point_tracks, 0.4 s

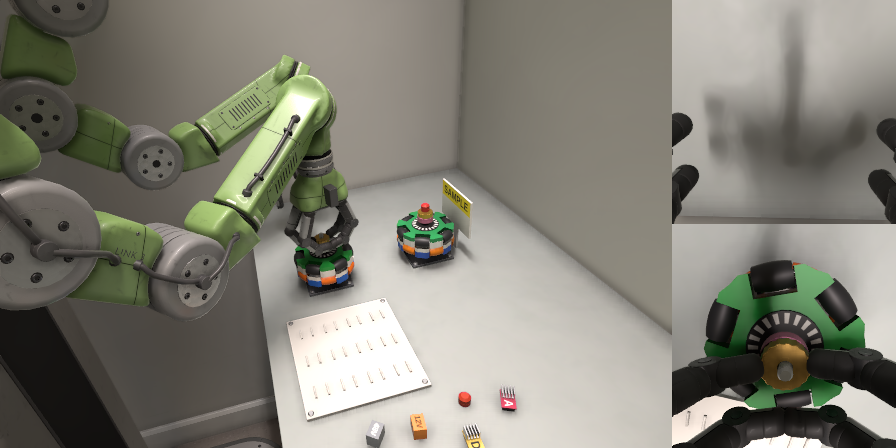R -18 40 776, 10 85 51, 85 -34 40, 21, tips 17 -18 131, 18 20 131, -18 5 129, -18 -5 129. L -65 -69 985, 10 86 51, -97 21 -16, 113, tips 18 65 147, 18 -65 147, -18 -65 147, -18 65 146. Base. Camera 513, -10 -85 -51
0: (316.9, 185.0, 0.714)
1: (315.1, 249.6, 0.768)
2: (335.0, 241.2, 0.784)
3: (0.017, -0.018, 0.131)
4: (0.018, 0.020, 0.131)
5: (-0.018, 0.005, 0.129)
6: (-0.018, -0.005, 0.129)
10: (298.4, 142.3, 0.924)
11: (277.1, 198.5, 0.974)
12: (334.6, 186.8, 0.995)
13: (0.018, 0.065, 0.147)
14: (0.018, -0.065, 0.147)
15: (-0.018, -0.065, 0.147)
16: (-0.018, 0.065, 0.146)
base: (0.000, 0.000, 0.000)

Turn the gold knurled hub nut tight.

0: (316.4, 185.5, 0.713)
1: (317.9, 248.3, 0.771)
2: (331.4, 243.7, 0.779)
3: (0.018, -0.002, 0.121)
4: (0.019, -0.005, 0.115)
5: (-0.018, -0.015, 0.113)
6: (-0.018, 0.015, 0.113)
10: (298.6, 142.3, 0.923)
11: (277.2, 198.5, 0.974)
12: (334.8, 186.8, 0.995)
14: (0.018, -0.064, 0.147)
15: (-0.018, -0.064, 0.147)
16: (-0.018, 0.066, 0.146)
